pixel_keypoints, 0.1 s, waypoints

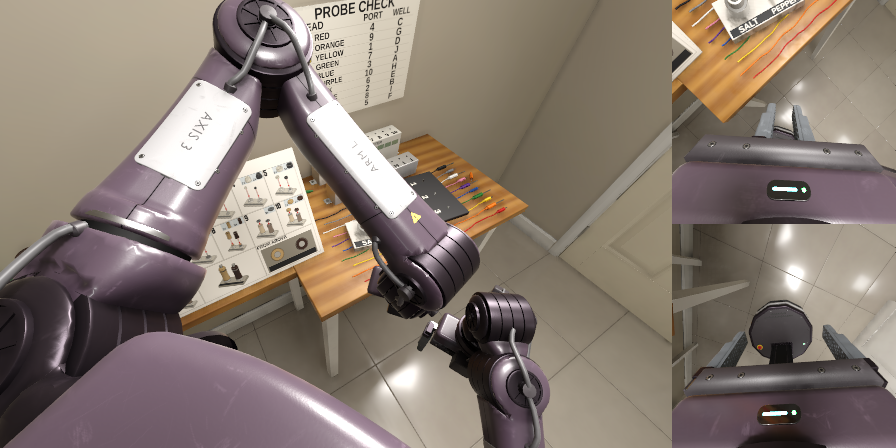R 221 264 546, 0 65 76, 84 41 -36, 110. L 127 134 574, 15 25 96, 94 25 -21, 24. Base. Head 33 49. Camera 676, -1 -65 -76

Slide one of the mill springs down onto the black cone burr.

R635671500580675500647734499 L563593501570602500549592501 B489524544 E498501
